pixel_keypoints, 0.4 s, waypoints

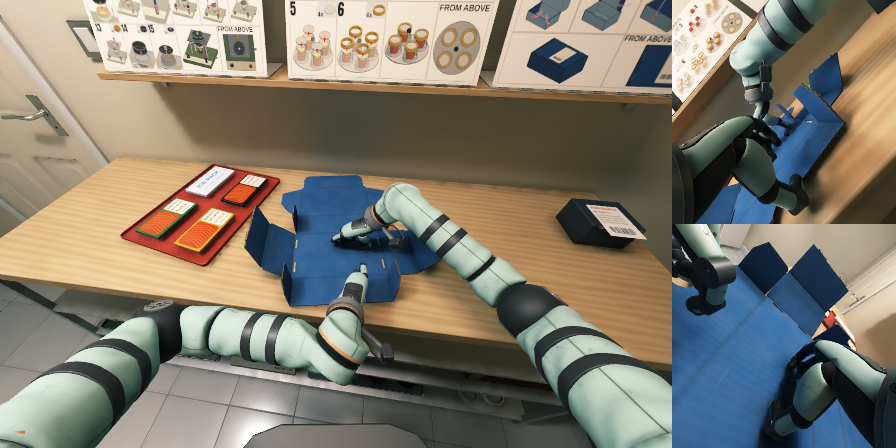R 41 69 649, -1 70 72, -98 -14 12, 28, tips 9 12 91, 13 68 91, 5 36 62. L 50 146 543, 10 31 94, -19 94 -29, 30, tips 14 -10 91, 13 -67 91, 5 -36 62. Base. Head 0 39. Camera 512, 0 -70 -71

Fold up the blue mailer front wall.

R517493511525542508504538510t503499501i500501501m500500500 L522566484520592488521564485t499493499i501506500m500500499 B500500500 E500500
